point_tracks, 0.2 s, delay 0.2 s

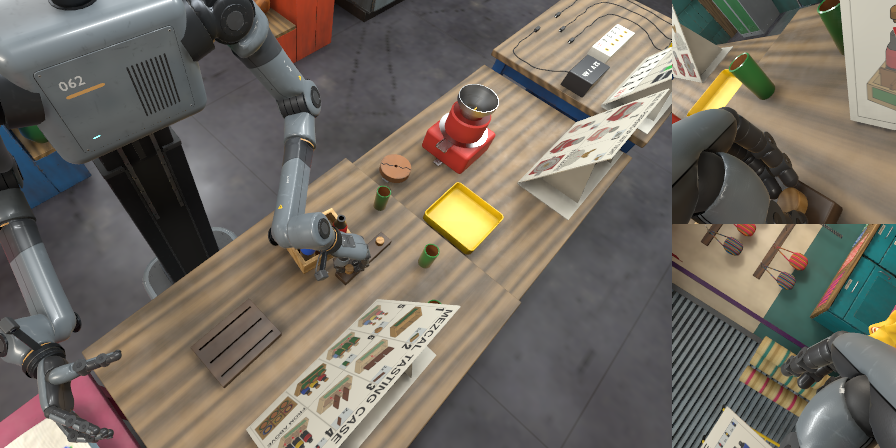R -388 283 684, 100 -6 -3, 3 86 -51, 96, tips 17 -13 122, 29 106 123, 6 107 125, -18 107 121. L 34 110 1035, -9 52 85, -96 18 -21, 20, tips 17 -29 124, 25 -66 125, 6 -66 124, -13 -40 67. Camera 979, 8 -51 -86
0: (34.2, 394.6, 0.688)
1: (112.5, 356.2, 0.713)
2: (94.5, 430.3, 0.654)
3: (0.017, -0.013, 0.122)
4: (0.029, 0.106, 0.123)
5: (0.006, 0.107, 0.125)
6: (-0.018, 0.107, 0.121)
10: (354.4, 243.7, 0.933)
11: (340.7, 267.9, 1.030)
12: (355.8, 264.7, 1.039)
13: (0.017, -0.029, 0.124)
14: (0.025, -0.066, 0.125)
15: (0.006, -0.066, 0.124)
16: (-0.013, -0.040, 0.067)

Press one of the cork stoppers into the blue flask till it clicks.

0: (34.3, 394.8, 0.687)
1: (112.6, 356.2, 0.714)
2: (94.7, 430.3, 0.654)
4: (0.029, 0.106, 0.124)
10: (354.5, 243.7, 0.933)
11: (344.3, 267.2, 1.032)
12: (352.4, 265.5, 1.037)
13: (0.017, -0.036, 0.122)
14: (0.025, -0.061, 0.124)
15: (0.006, -0.061, 0.123)
16: (-0.013, -0.041, 0.067)
